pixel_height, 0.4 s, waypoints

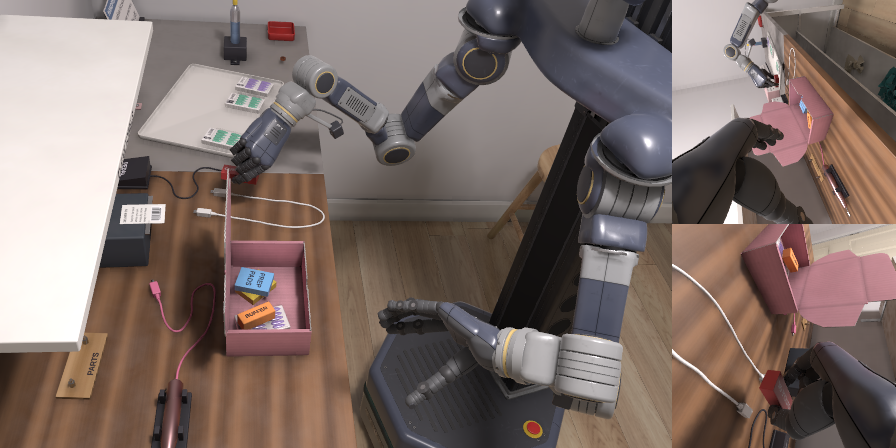R -110 826 1011, -63 78 9, -13 1 -99, 12, tips 15 27 124, 15 63 125, 7 45 62, -10 43 56, -22 42 51. L 159 720 516, -83 53 -15, 17 0 -98, 96, tips 15 12 123, 21 -106 124, 4 -106 125, -13 -107 122, -28 -104 102. Base. Camera 904, 7 68 73, 100 -10 0

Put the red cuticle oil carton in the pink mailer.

R258219092500503500488t501511497i502490497m500500500r500500500l501499500 L402360184500500500500 B500500500
